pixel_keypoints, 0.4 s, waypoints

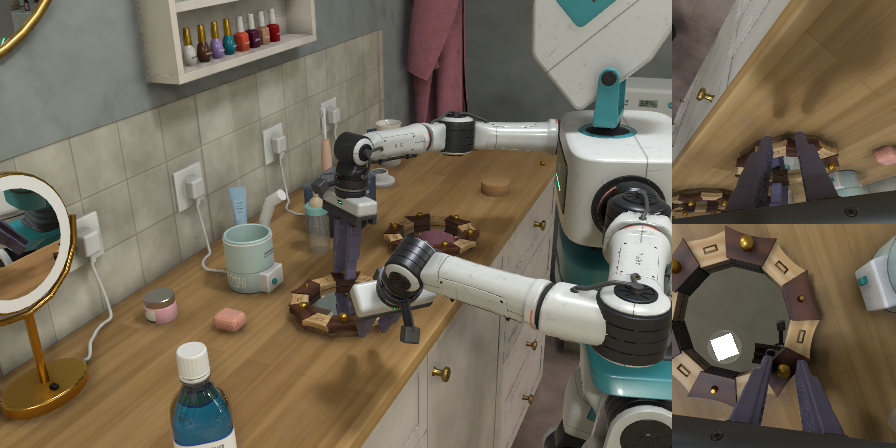R 18 96 1482, -6 95 32, -55 -30 78, 30. L 64 180 1236, -17 47 87, -95 16 -27, 29. Base. Camera 715, -5 -92 -39

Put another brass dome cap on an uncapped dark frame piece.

R511478498 L551613500 B500500500
